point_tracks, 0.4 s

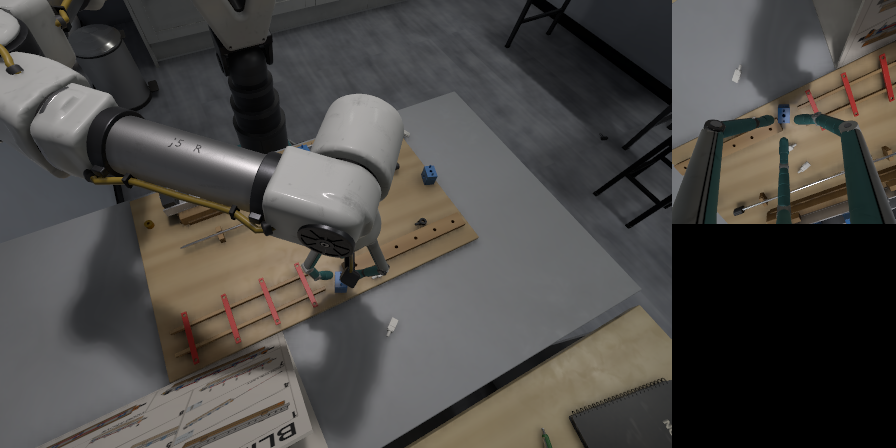R 10 73 563, -3 49 87, -86 -45 22, 35, tips 0 -24 199, 21 12 200, -21 12 200. Base. Camera 607, 3 -49 -87
0: (345.3, 233.2, 0.458)
1: (355.5, 274.0, 0.557)
2: (327.1, 258.3, 0.569)
3: (0.000, -0.024, 0.199)
4: (0.021, 0.012, 0.200)
5: (-0.021, 0.012, 0.200)
base: (0.000, 0.000, 0.000)

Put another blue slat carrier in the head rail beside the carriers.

0: (344.3, 248.8, 0.488)
1: (354.1, 284.9, 0.586)
2: (327.3, 269.6, 0.599)
4: (0.021, 0.012, 0.199)
